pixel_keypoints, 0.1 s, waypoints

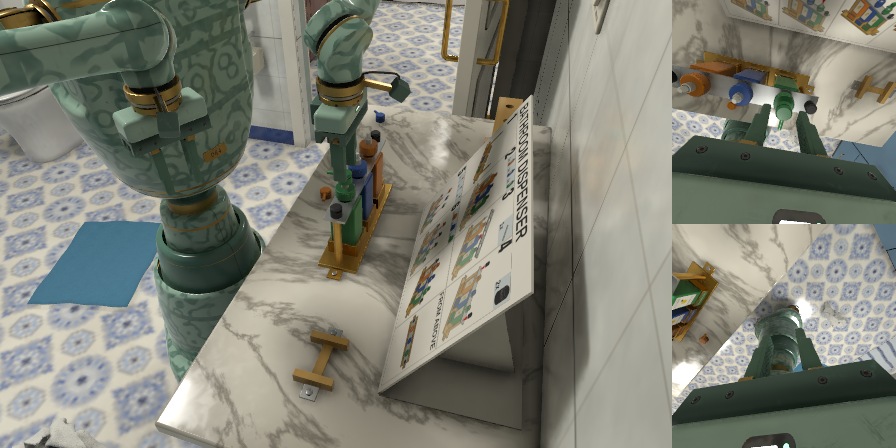R -227 -66 720, 4 75 66, -78 44 -45, 33. L 14 -94 791, 5 75 66, -33 64 -69, 37. Base. Camera 638, -4 -75 -66

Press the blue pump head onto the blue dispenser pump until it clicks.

R323320500 L506272500504392501515365500 B499500500
